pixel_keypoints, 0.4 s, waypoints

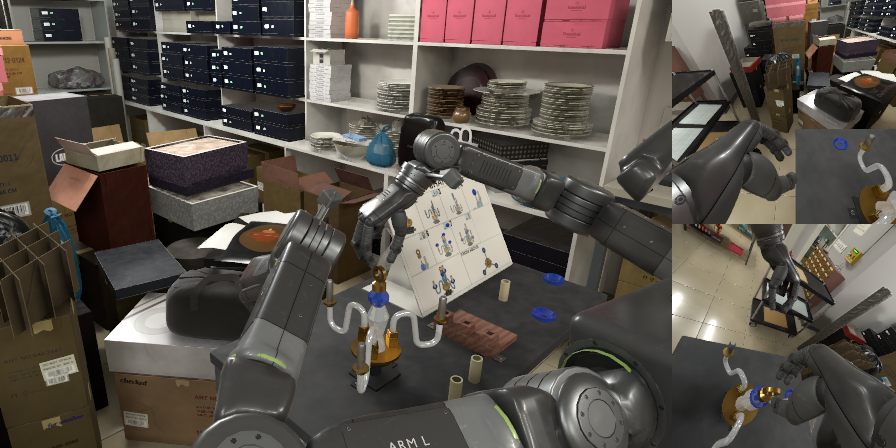R 83 62 949, -1 93 36, -96 10 -28, 24, tips 15 27 124, 24 66 125, 6 67 125, -10 40 66, -21 39 60. L -84 123 825, 20 64 74, 91 16 -38, 24, tips 15 -28 124, 24 -66 125, 6 -66 125, -10 -40 66, -22 -39 60. Base. Camera 666, 1 -93 -36

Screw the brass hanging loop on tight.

R545463502552548511533560493t500500500i500499500m500500500r500500500l500500500 L425546499460617498434607501t500500500i500500500m500500500r500500500l500500500 B500500500
